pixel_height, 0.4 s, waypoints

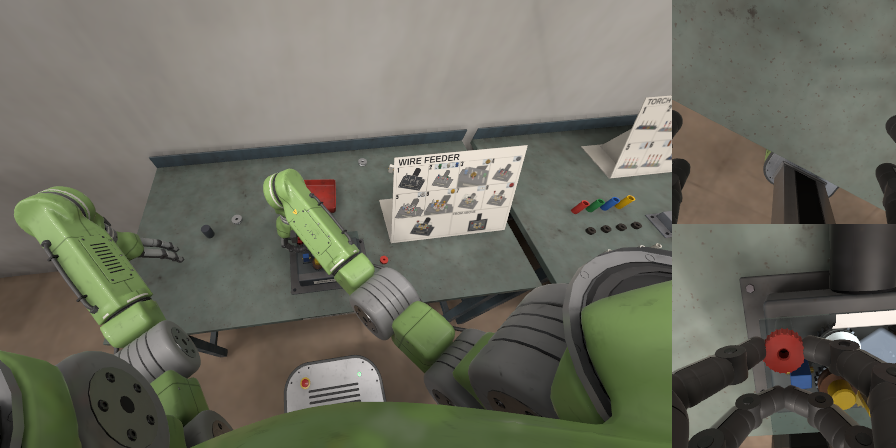R -107 701 366, 1 100 0, 100 -1 8, 19, tips 19 -17 145, 18 18 146, -18 4 145, -18 -5 145. L -472 625 252, 0 100 0, 80 0 61, 126, tips 18 74 147, 18 -74 147, -18 -74 147, -18 74 147. Base. Head -8 58. Camera 830, 0 85 53, 100 0 0

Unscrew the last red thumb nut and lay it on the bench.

R302242131500431501485t499532481i501452467m500458464r500542464 L146269205 B500500500 E499499
